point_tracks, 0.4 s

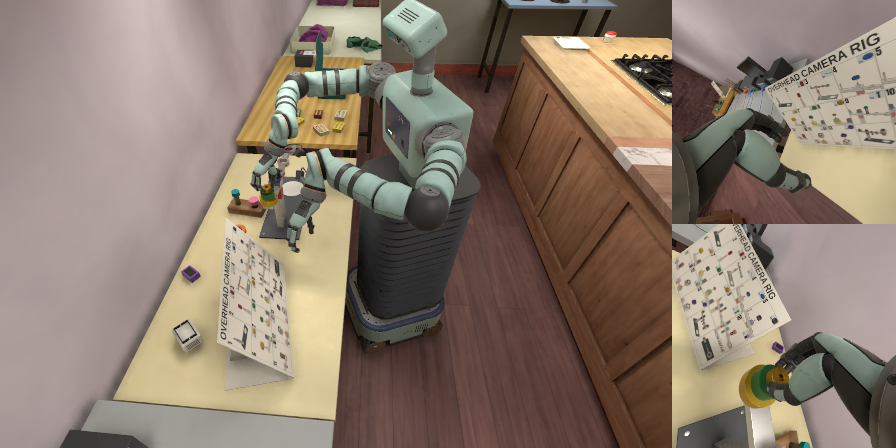R -221 -118 1152, 2 71 70, -80 43 -42, 22, tips 13 23 104, 18 56 105, 4 58 105. L -88 40 949, 8 73 67, 56 -59 58, 59, tips 13 -3 105, 18 -75 105, 3 -75 106. Base. Camera 1762, -1 -71 -70
0: (260.0, 154.7, 1.068)
1: (271.8, 183.7, 1.161)
2: (260.4, 188.8, 1.143)
3: (0.013, 0.023, 0.104)
4: (0.018, 0.056, 0.105)
5: (0.004, 0.058, 0.105)
10: (294.9, 203.0, 0.869)
11: (310.8, 228.9, 0.972)
12: (292.5, 247.4, 0.927)
13: (0.013, -0.003, 0.105)
14: (0.018, -0.075, 0.105)
15: (0.003, -0.075, 0.106)
base: (0.000, 0.000, 0.000)

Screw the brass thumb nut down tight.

0: (259.9, 154.6, 1.067)
1: (273.0, 185.3, 1.155)
2: (258.6, 187.0, 1.149)
3: (0.014, 0.020, 0.104)
4: (0.018, 0.059, 0.105)
5: (0.003, 0.060, 0.105)
10: (295.0, 202.8, 0.869)
11: (310.9, 228.8, 0.972)
12: (292.5, 247.3, 0.926)
